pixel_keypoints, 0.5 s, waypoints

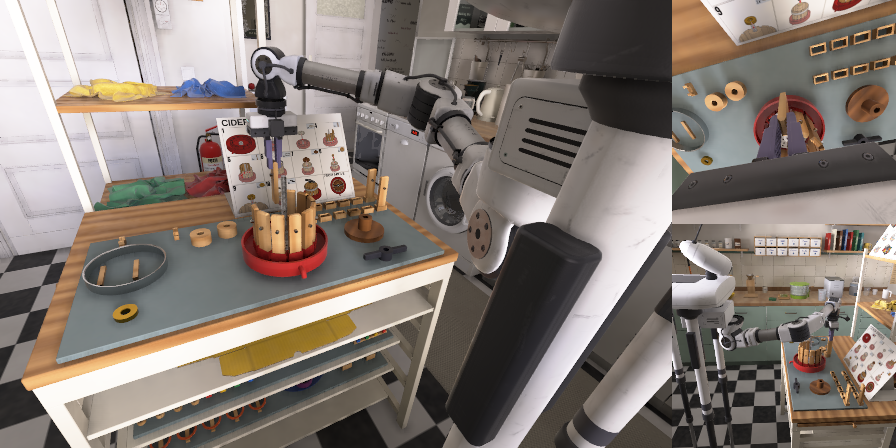R -156 -153 800, -6 86 50, 90 -17 40, 10. Base. Camera 477, 5 -87 -49

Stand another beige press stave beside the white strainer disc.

R415360386415440401424440386 B499500500
